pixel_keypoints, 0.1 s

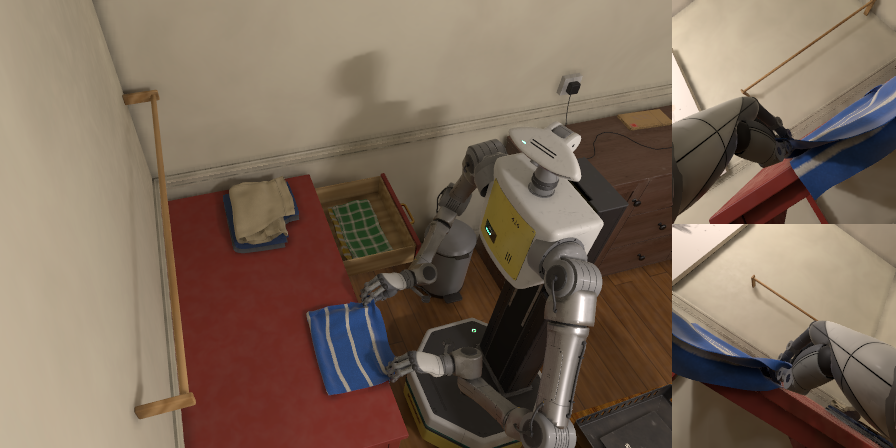R 104 261 1802, -79 60 12, -45 -44 -78, 0, tips 19 51 131, 25 60 136, 6 56 134, -11 54 132. L 171 447 1625, -81 47 34, 56 50 66, 0, tips 19 -54 131, 27 -61 137, 5 -59 136, -11 -52 131. Base. Camera 2328, 0 -68 -74

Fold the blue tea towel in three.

R558583499t503527485i496477489m500492496r500500500 L589695500t503473485i493525488m500512493r500500500 B500500500
